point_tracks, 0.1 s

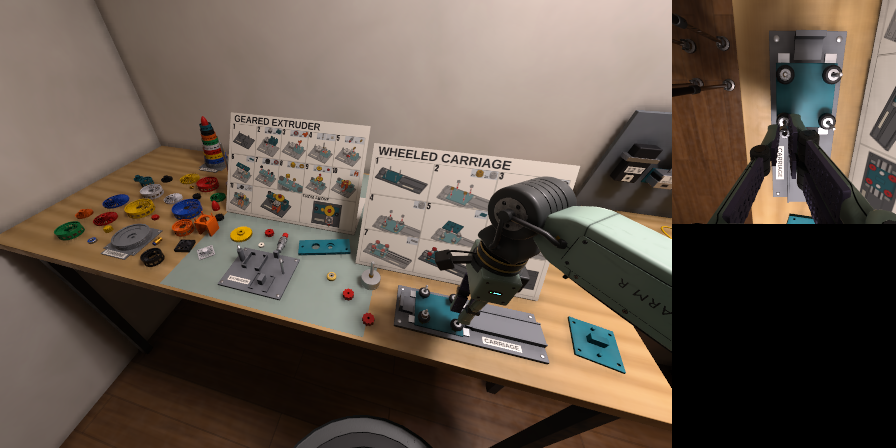R 243 165 489, 0 75 66, 26 -63 73, 10. Base. Camera 522, 0 -76 -65
0: (489.5, 270.2, 0.411)
1: (465.2, 318.0, 0.479)
2: (463.7, 304.0, 0.500)
base: (0.000, 0.000, 0.000)

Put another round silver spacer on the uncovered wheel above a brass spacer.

0: (487.9, 271.7, 0.415)
1: (464.1, 318.3, 0.483)
2: (462.7, 305.6, 0.503)
